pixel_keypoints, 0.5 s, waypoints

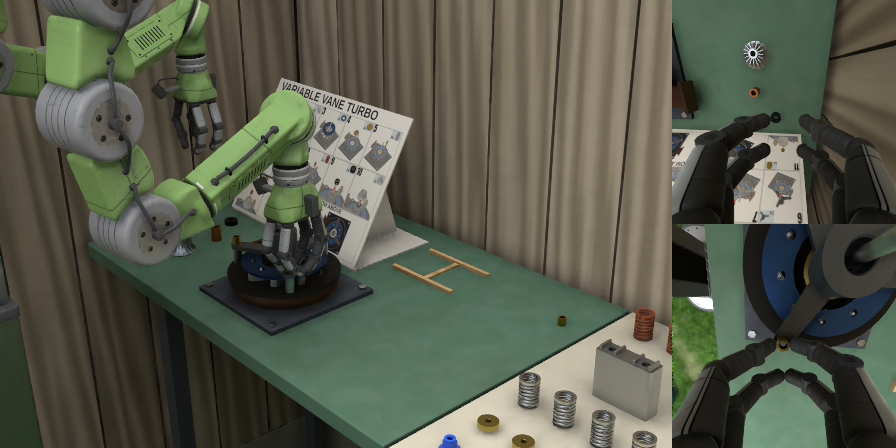R -65 69 1540, 4 92 40, 70 -31 65, 13, tips 19 -15 147, 18 14 146, -18 7 144, -18 -7 144. L -276 -163 1882, 3 92 40, -64 -29 71, 29, tips 19 23 147, 18 -22 147, -18 -23 146, -18 23 147. Base. Camera 773, -3 -92 -40

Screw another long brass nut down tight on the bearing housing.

R459454511466560507459546514t500498499i500503500m500508502r500492502 L358291500358375499369381501i500500500m500500500r500500500 B500500500
